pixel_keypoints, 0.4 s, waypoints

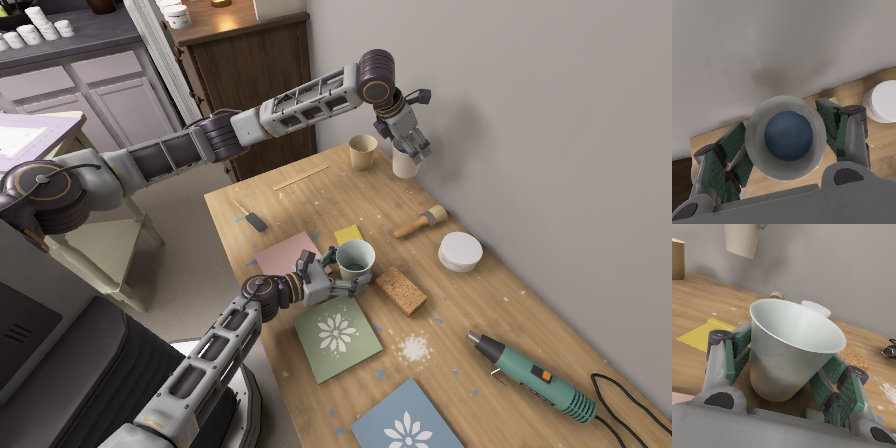R 43 103 726, 85 -21 48, 48 67 -57, 80. L 189 -200 771, 48 36 80, 44 69 -58, 86. Camera 672, -2 -63 -78

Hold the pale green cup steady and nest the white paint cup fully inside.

R472585500508542497527585503 L525384387555457382543414392
